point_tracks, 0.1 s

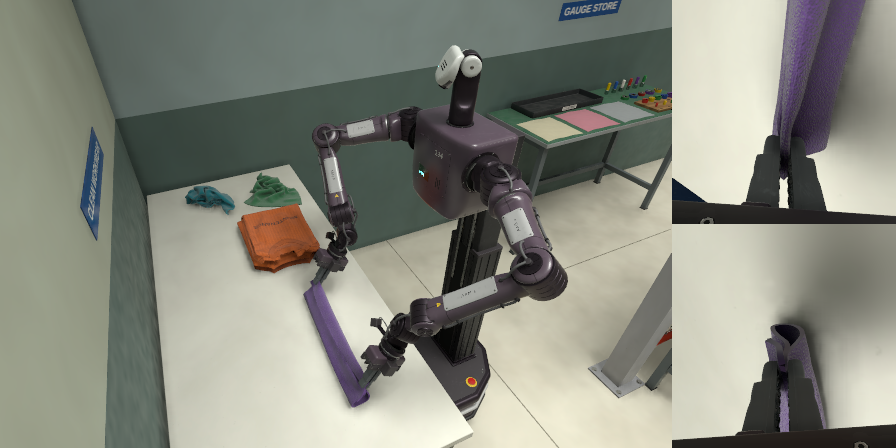R -64 202 1476, -48 81 34, 79 23 57, 6. L 81 440 1154, -49 81 33, 78 24 58, 5. Base. Camera 1921, -3 -80 -60
0: (333.3, 253.5, 1.436)
1: (314.1, 279.4, 1.469)
2: (319.9, 280.5, 1.484)
10: (387.2, 351.1, 1.114)
11: (367.6, 381.7, 1.161)
12: (360.8, 381.6, 1.147)
base: (0.000, 0.000, 0.000)

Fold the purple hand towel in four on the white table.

0: (340.1, 252.8, 1.447)
1: (322.8, 279.0, 1.485)
2: (328.4, 279.6, 1.499)
10: (395.4, 349.3, 1.125)
11: (377.7, 379.4, 1.177)
12: (371.3, 379.6, 1.163)
